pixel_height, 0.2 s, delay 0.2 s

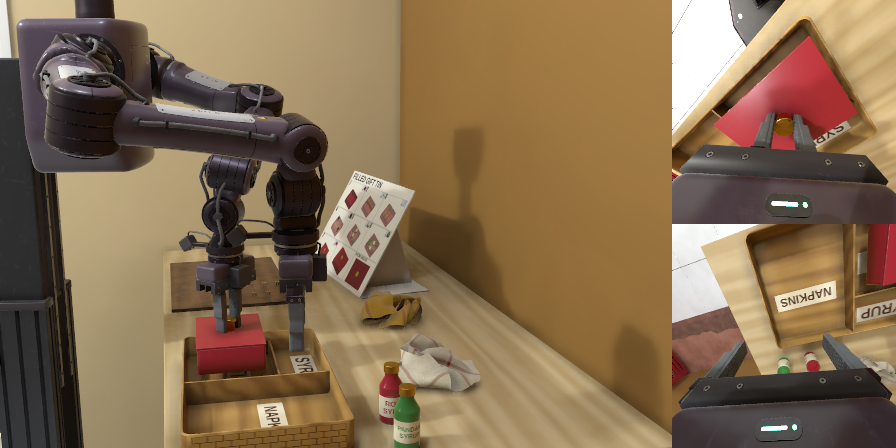R -62 387 1110, 0 100 0, -3 0 100, 110. L -204 464 1368, 1 100 0, 57 0 82, 26. Base. Camera 573, 0 20 98, 100 1 0

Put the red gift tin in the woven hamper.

R297328186500500500500 L228337081500500500492
